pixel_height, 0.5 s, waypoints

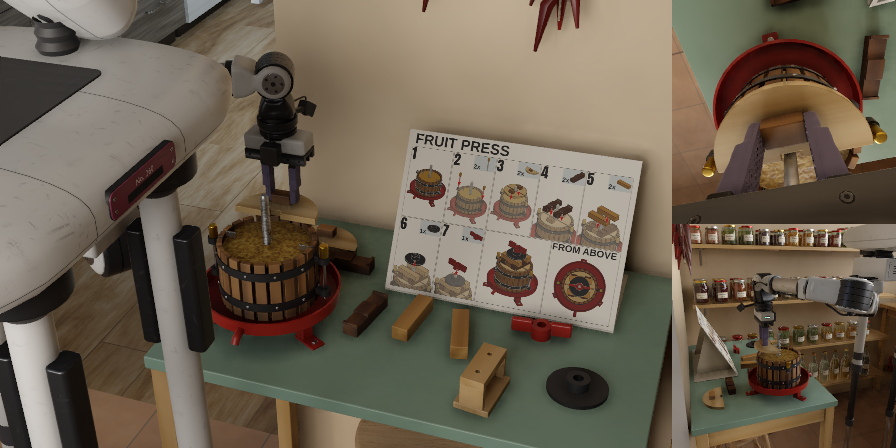R -117 895 1612, 1 100 0, 93 -1 -36, 35. Base. Camera 1113, -1 51 86, 100 3 0

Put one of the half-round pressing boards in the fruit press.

R276199210501499500490 B500500500
